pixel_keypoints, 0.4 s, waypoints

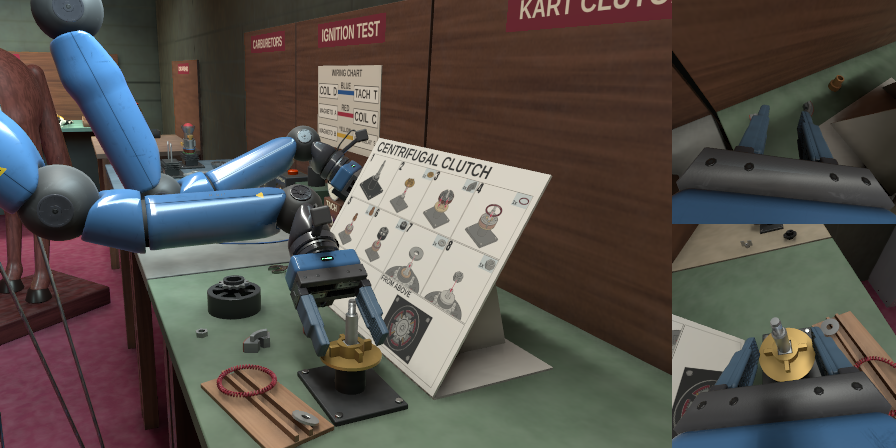R 18 141 721, 34 73 -60, -91 8 -41, 70. L 109 -39 1217, 80 59 -7, -26 24 -94, 39. Base. Camera 1234, 2 -97 -25

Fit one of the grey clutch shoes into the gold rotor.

R465523506529620516466639510 L505421500 B500500500
